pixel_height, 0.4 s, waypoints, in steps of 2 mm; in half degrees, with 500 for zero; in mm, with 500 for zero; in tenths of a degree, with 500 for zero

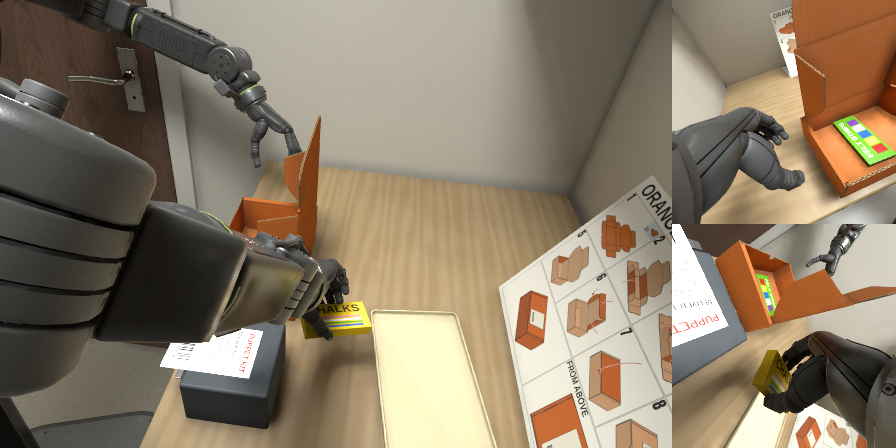R 20 479 431, 44 90 4, -9 0 100, 42, tips 12 10 105, 18 64 106, 4 66 105, -10 59 102, -23 60 91. L -89 472 806, -3 91 -42, -100 0 8, 46, tips 13 -10 104, 17 -68 105, 3 -69 105, -10 -69 102, -24 -70 92. Base. Camera 1442, 4 60 80, 100 -7 0

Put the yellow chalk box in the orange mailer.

R216289484500526519485t500518497i500487498m500494499l500500500 L272163485500500500499t500500500i500500500m500500500r500500500l500500500 B500500500
